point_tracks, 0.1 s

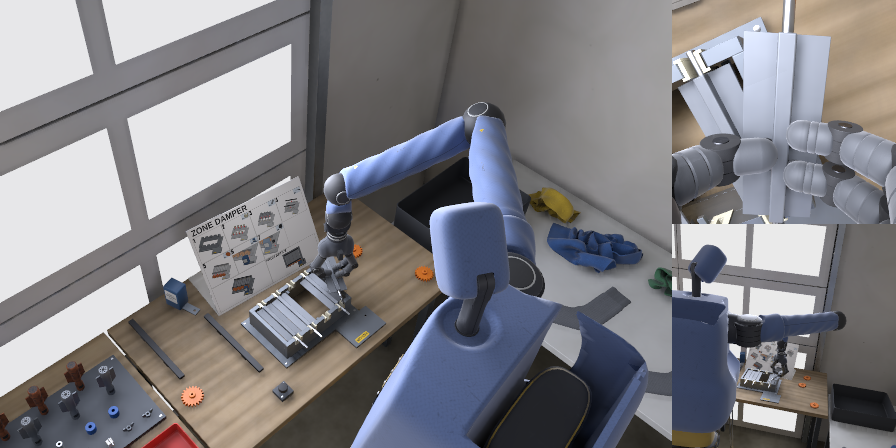R -9 157 2102, -6 68 73, 95 -18 26, 4, tips 0 -16 159, 15 11 161, -15 11 160. Base. Camera 1736, 5 -69 -72
0: (334.6, 247.8, 2.015)
1: (328.5, 273.4, 2.099)
2: (335.9, 271.9, 2.105)
3: (0.000, -0.016, 0.159)
4: (0.015, 0.011, 0.161)
5: (-0.015, 0.011, 0.160)
base: (0.000, 0.000, 0.000)

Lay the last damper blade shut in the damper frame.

0: (322.5, 256.2, 1.986)
1: (317.7, 282.5, 2.068)
2: (323.2, 280.1, 2.076)
3: (0.000, -0.008, 0.154)
4: (0.015, 0.004, 0.157)
5: (-0.015, 0.005, 0.158)
